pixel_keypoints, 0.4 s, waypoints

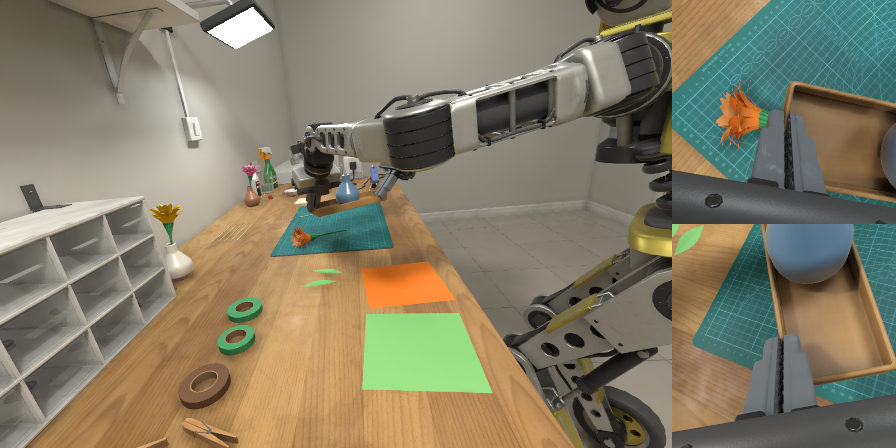R 128 -87 855, -55 83 -7, -47 -24 85, 3. L -63 -47 801, -16 67 72, 88 -24 41, 3. Camera 313, -11 -94 -32

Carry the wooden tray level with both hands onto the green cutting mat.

R558409564536457577534456568 L472424605472471594468472600
